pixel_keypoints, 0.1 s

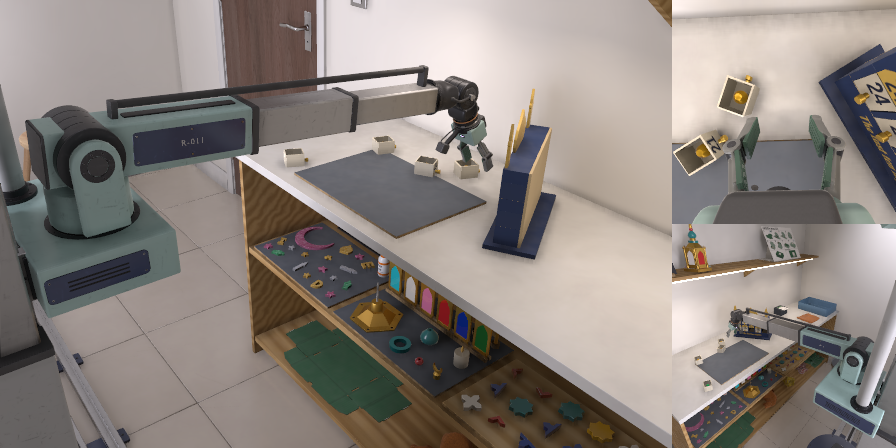R 376 -166 1768, 34 67 66, 59 39 -70, 64. Base. Camera 801, 1 -87 -49

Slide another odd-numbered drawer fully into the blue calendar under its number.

R629354501622398501648410508 B500500500
